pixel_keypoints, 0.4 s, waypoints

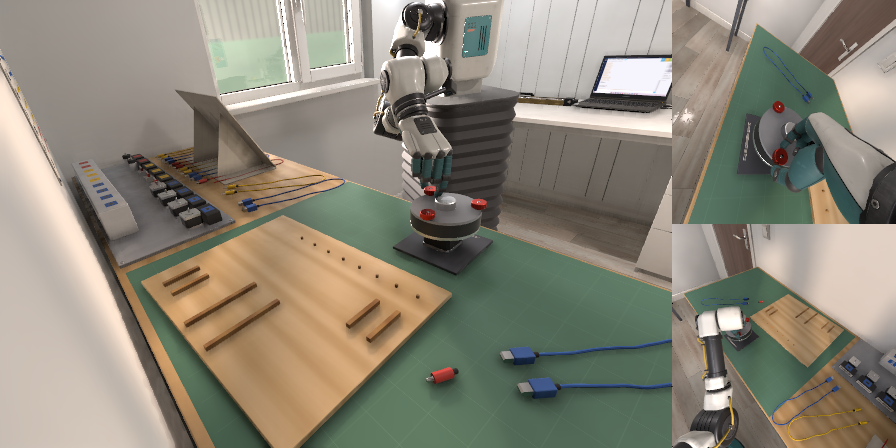R 190 -74 685, 7 87 48, 33 44 -84, 17, tips 15 24 124, 15 70 126, 7 43 71, -10 40 65, -21 40 59. Base. Camera 387, -9 -87 -48

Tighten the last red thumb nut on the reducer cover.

R597353500583442488604444510t500500500i500500500m500500502r500500501l501500501 B500500500
